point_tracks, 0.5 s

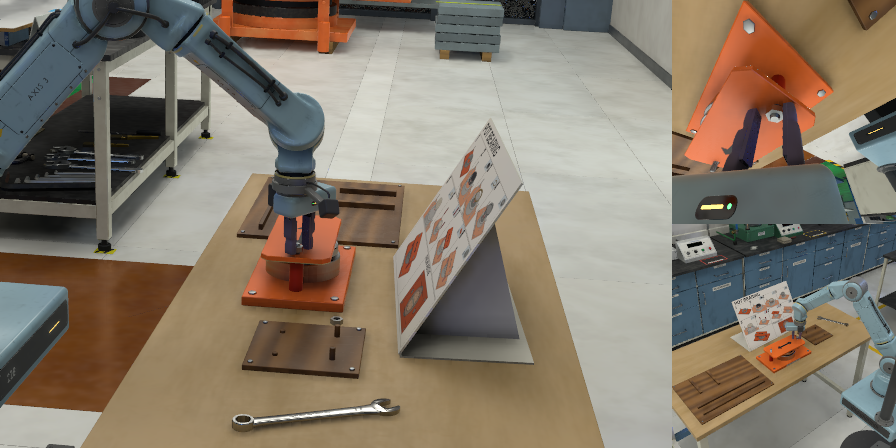R -67 34 1722, -4 95 30, -66 20 -72, 27. Base. Camera 641, 4 -95 -30
0: (294.2, 170.4, 1.686)
1: (302.4, 241.2, 1.739)
2: (281.8, 247.8, 1.705)
base: (0.000, 0.000, 0.000)

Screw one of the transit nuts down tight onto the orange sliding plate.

0: (293.5, 169.0, 1.690)
1: (297.4, 242.5, 1.730)
2: (285.4, 243.5, 1.723)
